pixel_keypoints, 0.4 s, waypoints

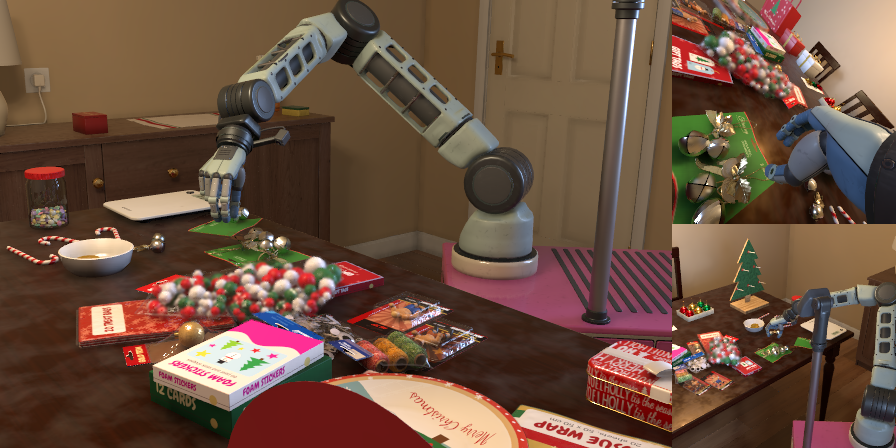R -184 -18 1283, -3 99 15, -27 13 -96, 34, tips 12 16 104, 20 63 105, 5 63 105, -9 34 55, -18 33 49. Camera 387, 1 -97 -26

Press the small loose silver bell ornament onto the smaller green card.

R315386495333484502304494508t500500500i500500500m500500500r500500500l500500500
